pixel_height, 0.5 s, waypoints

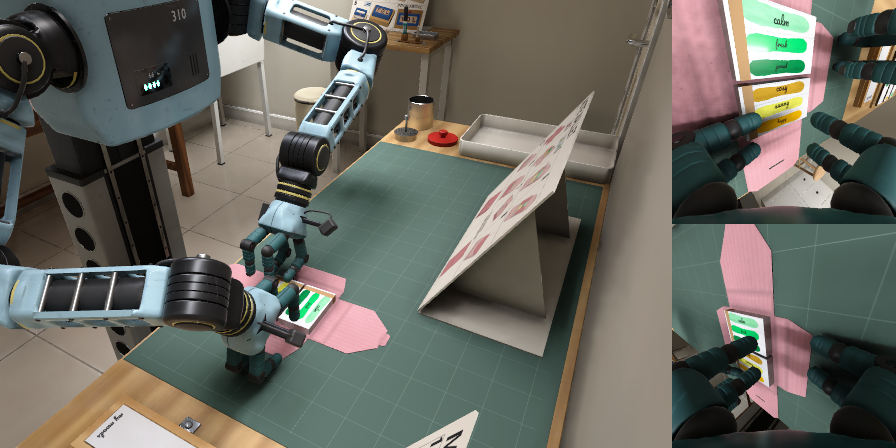R -93 528 515, 27 81 52, -37 59 -72, 48, tips 19 -32 116, 19 32 116, -19 32 116, -19 -32 116. L -120 522 631, -29 79 -54, -37 -61 -70, 44, tips 19 32 116, 19 -28 114, -19 -32 116, -19 32 115. Base. Camera 552, -1 55 84, 100 1 0

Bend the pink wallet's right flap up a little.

R277337016500500500502t500500500i500502501m500502501r500500500 L267280028500500500509t500500500i500487505m500500500r500501500 B500500500
